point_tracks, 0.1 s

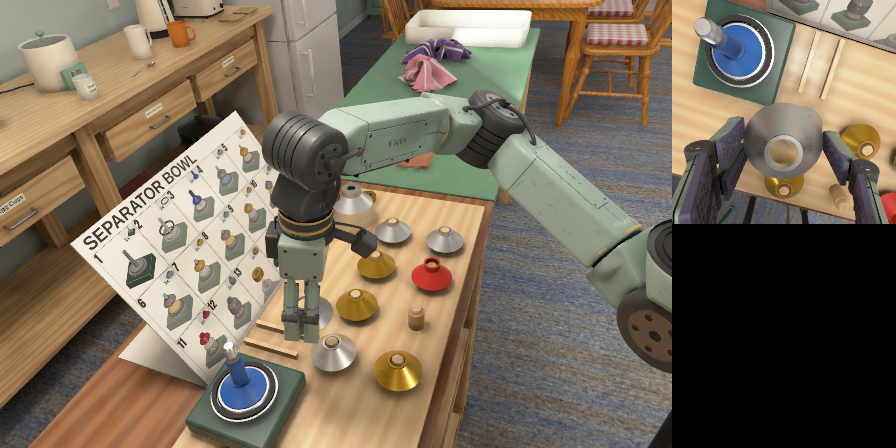R -40 115 661, -3 78 62, 11 -61 78, 70. Base. Camera 648, -9 -79 -61
0: (305.1, 240.2, 0.587)
1: (300.3, 333.3, 0.626)
2: (310.6, 283.8, 0.696)
base: (0.000, 0.000, 0.000)

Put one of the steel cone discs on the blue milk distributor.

0: (264.6, 248.3, 0.563)
1: (263.5, 341.5, 0.606)
2: (273.0, 294.6, 0.669)
